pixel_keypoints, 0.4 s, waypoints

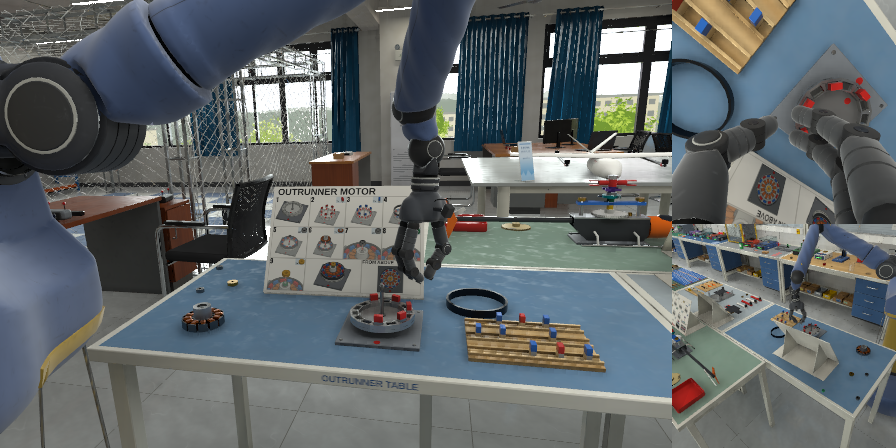R 189 103 986, -1 99 15, -91 6 -42, 14, tips 0 -19 176, 15 18 178, -15 17 178. Base. Camera 441, -4 -97 -23

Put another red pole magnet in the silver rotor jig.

R648494457649578454632575477t500500500i500500500m500501500 B500500500
